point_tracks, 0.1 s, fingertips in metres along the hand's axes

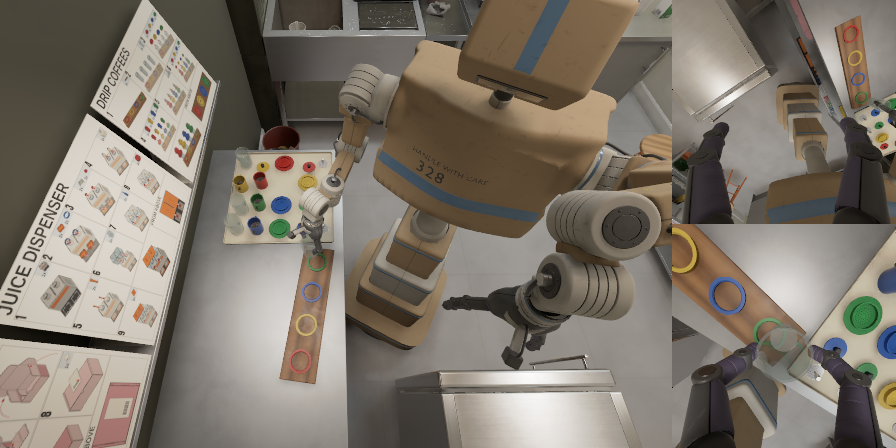R -90 66 1081, -13 53 84, -55 -74 38, 53, tips 0 -34 146, 0 35 146. L 270 177 558, 0 46 89, -88 -42 22, 126, tips 0 75 146, 0 -74 147. Base. Camera 1134, 0 -46 -89
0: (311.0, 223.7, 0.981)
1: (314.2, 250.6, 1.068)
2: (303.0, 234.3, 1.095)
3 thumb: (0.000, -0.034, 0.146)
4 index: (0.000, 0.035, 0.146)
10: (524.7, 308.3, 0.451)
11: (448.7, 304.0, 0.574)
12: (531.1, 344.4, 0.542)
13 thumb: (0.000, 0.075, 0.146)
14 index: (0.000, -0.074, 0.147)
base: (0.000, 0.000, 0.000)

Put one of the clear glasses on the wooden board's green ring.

0: (316.5, 230.7, 0.989)
1: (318.4, 255.5, 1.077)
2: (308.7, 243.1, 1.098)
3 thumb: (0.000, -0.024, 0.144)
4 index: (0.000, 0.019, 0.143)
10: (524.9, 308.3, 0.451)
11: (448.8, 304.1, 0.574)
12: (531.1, 344.4, 0.542)
base: (0.000, 0.000, 0.001)
